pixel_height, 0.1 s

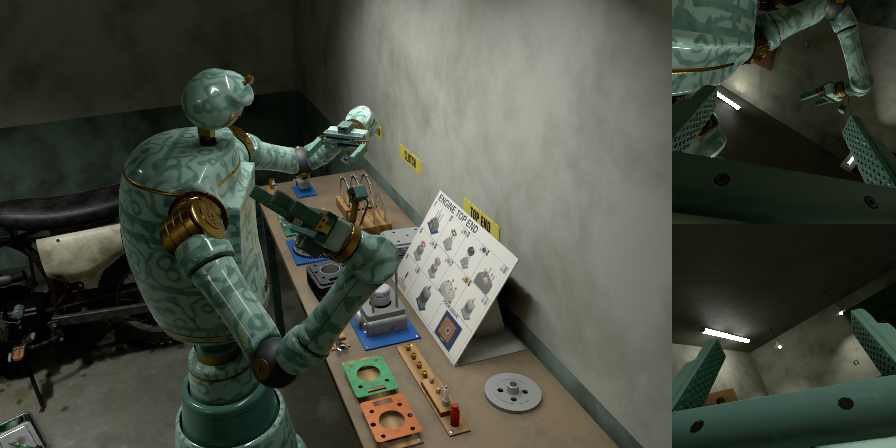R -123 371 844, -75 -65 -13, -40 29 87, 110. L -43 539 1465, -41 10 -91, 91 4 -40, 110. Base. Camera 976, -3 45 89, 100 6 0

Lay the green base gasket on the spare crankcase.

R285215576473463491500 L331154438
